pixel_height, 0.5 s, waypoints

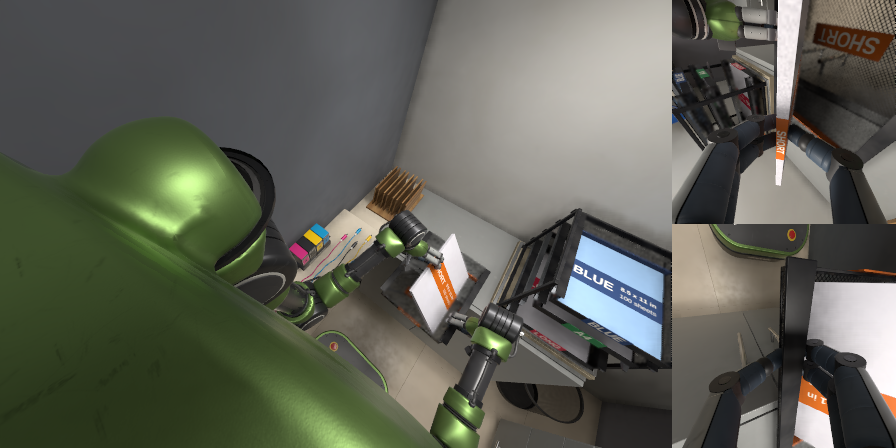R 401 832 132, -25 91 32, -74 -40 54, 0, tips 0 -5 143, 12 11 143, -12 8 145. L 322 691 297, 76 62 -21, -48 74 47, 4, tips 0 10 144, 12 -10 146, -12 -11 146. Base. Camera 857, 0 84 55, 100 0 0

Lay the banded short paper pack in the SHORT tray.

R452323026500500500500t500518491i500480488m500481490 L420265102511501517503t500502500i500498500m500497500 B500500500
